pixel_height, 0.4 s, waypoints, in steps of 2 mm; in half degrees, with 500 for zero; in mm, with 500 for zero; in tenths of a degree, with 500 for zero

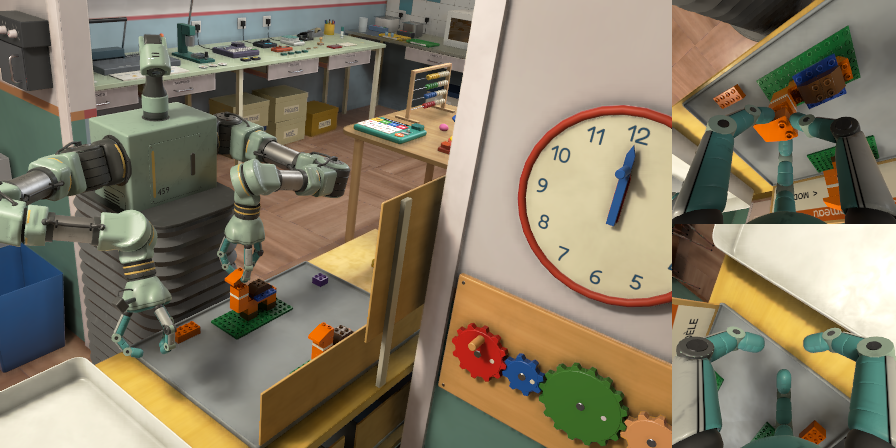R -287 790 997, 26 88 -40, -69 46 56, 47, tips 0 -32 132, 27 16 133, -27 15 132. L -163 775 1298, -6 100 -5, 64 8 76, 25, tips 0 16 143, 21 -9 145, -21 -10 145. Base. Camera 1723, 4 44 90, 100 -8 0

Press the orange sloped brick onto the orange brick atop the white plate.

R156352467t500501500i500500500m500499500 L241274470501499499485t500491495i476507488m524508488 B500500500
